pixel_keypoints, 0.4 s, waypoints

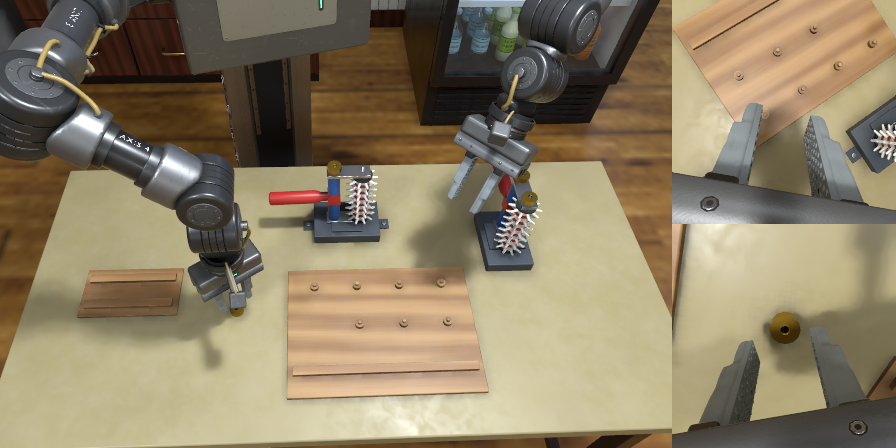R -180 130 976, -1 60 80, -82 45 -35, 39. L 207 -41 879, -36 81 46, -73 -55 40, 32. Base. Camera 1672, 2 -60 -80

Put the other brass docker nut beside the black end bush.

R391571535414611531386636531 L665361501 B500500500
